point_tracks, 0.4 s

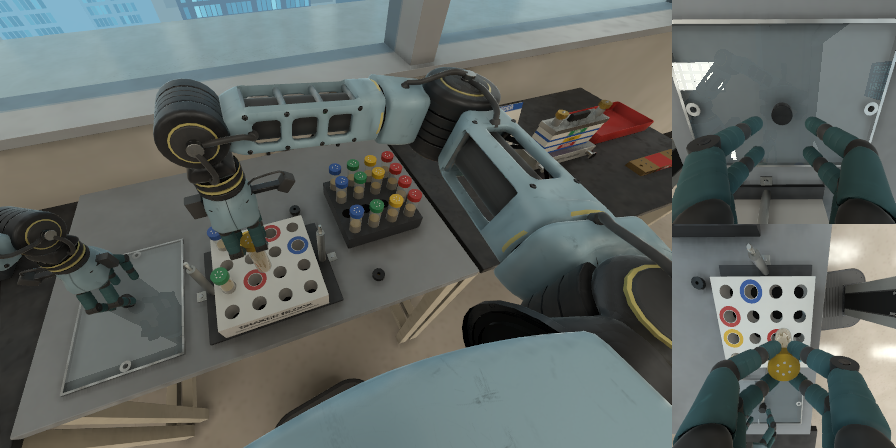R -144 28 452, 1 59 81, 34 76 -56, 5, tips 19 -10 130, 19 11 130, -19 12 130, -19 -12 130. L -454 140 568, 0 59 81, -32 -77 56, 43, tips 19 29 131, 19 -30 131, -19 -30 131, -19 30 131. Base. Camera 610, 0 -59 -81
0: (225.6, 191.1, 0.354)
1: (248.7, 233.8, 0.459)
2: (251.0, 245.7, 0.445)
3: (0.019, -0.010, 0.130)
4: (0.019, 0.011, 0.130)
5: (-0.019, 0.012, 0.130)
6: (-0.019, -0.012, 0.130)
10: (76.9, 262.5, 0.471)
11: (122.8, 276.1, 0.585)
12: (119.0, 303.0, 0.550)
13: (0.019, 0.029, 0.131)
14: (0.019, -0.030, 0.131)
15: (-0.019, -0.030, 0.131)
16: (-0.019, 0.030, 0.131)
base: (0.000, 0.000, 0.000)

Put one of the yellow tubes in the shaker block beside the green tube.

0: (172.8, 246.8, 0.351)
1: (207.4, 278.7, 0.453)
2: (208.3, 289.3, 0.442)
3: (0.019, 0.000, 0.125)
4: (0.019, -0.006, 0.122)
5: (-0.019, -0.005, 0.123)
6: (-0.019, 0.004, 0.122)
10: (77.0, 262.9, 0.471)
11: (122.8, 276.3, 0.586)
12: (119.0, 303.4, 0.550)
13: (0.019, 0.030, 0.131)
16: (-0.019, 0.029, 0.132)
